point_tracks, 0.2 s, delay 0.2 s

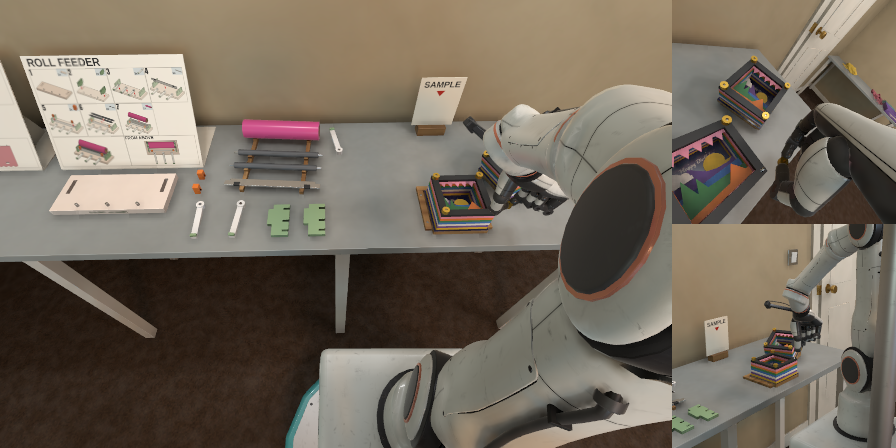R 397 -37 746, 0 59 81, 92 -32 23, 2, tips 25 50 154, 26 82 156, 9 64 89, -14 61 79, -31 59 72. Base. Head 0 54. Camera 1473, 0 -58 -81
0: (532.5, 169.7, 0.649)
1: (503.0, 208.5, 0.744)
2: (510.6, 205.7, 0.749)
3: (0.025, 0.050, 0.154)
4: (0.026, 0.082, 0.156)
5: (0.009, 0.064, 0.089)
6: (-0.014, 0.061, 0.079)
7: (-0.031, 0.059, 0.072)
base: (0.000, 0.000, 0.000)
head: (-0.001, 0.949)

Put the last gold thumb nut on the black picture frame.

0: (527.3, 172.4, 0.654)
1: (500.0, 211.0, 0.748)
2: (504.9, 206.7, 0.756)
3: (0.026, 0.054, 0.152)
4: (0.027, 0.078, 0.154)
5: (0.009, 0.063, 0.089)
7: (-0.030, 0.059, 0.073)
